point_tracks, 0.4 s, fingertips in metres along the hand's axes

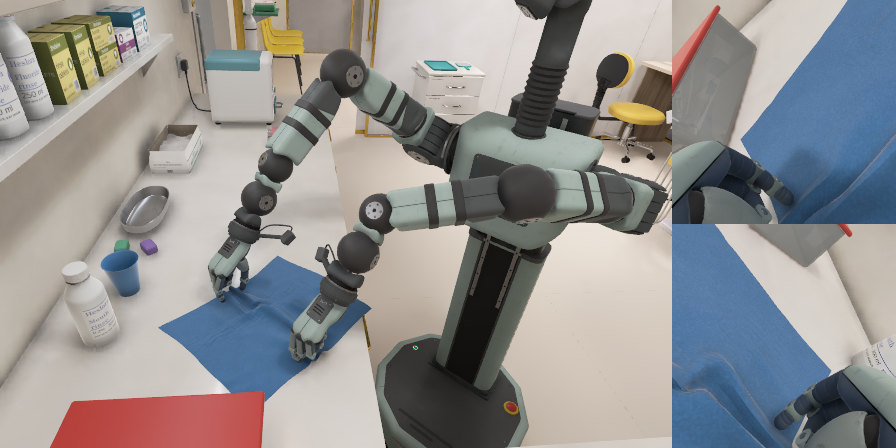R -212 139 843, -4 82 57, -65 41 -64, 23, tips 12 15 104, 12 63 105, 5 36 63, -8 34 55. L -47 223 732, -4 81 58, 70 -39 60, 20, tips 13 -17 105, 12 -63 105, 6 -37 62, -8 -34 55. Camera 610, 4 -83 -56
0: (225.1, 244.2, 0.775)
1: (239.9, 285.3, 0.857)
2: (223.1, 296.0, 0.829)
3 thumb: (0.012, 0.015, 0.104)
4 index: (0.012, 0.063, 0.105)
5 middle: (0.005, 0.036, 0.063)
6 ring: (-0.008, 0.034, 0.055)
10: (308.8, 300.4, 0.662)
11: (316.9, 341.6, 0.743)
12: (300.2, 354.5, 0.720)
13 thumb: (0.013, -0.017, 0.105)
14 index: (0.012, -0.063, 0.105)
15 middle: (0.006, -0.037, 0.062)
16 ring: (-0.008, -0.034, 0.055)

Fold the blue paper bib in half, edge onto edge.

0: (223.5, 247.0, 0.776)
1: (237.4, 288.4, 0.856)
2: (223.7, 297.2, 0.834)
3 thumb: (0.012, 0.020, 0.104)
4 index: (0.012, 0.057, 0.105)
5 middle: (0.005, 0.037, 0.063)
6 ring: (-0.008, 0.034, 0.056)
10: (307.0, 303.9, 0.662)
11: (314.3, 345.5, 0.742)
12: (301.1, 355.9, 0.723)
13 thumb: (0.013, -0.024, 0.105)
14 index: (0.012, -0.058, 0.105)
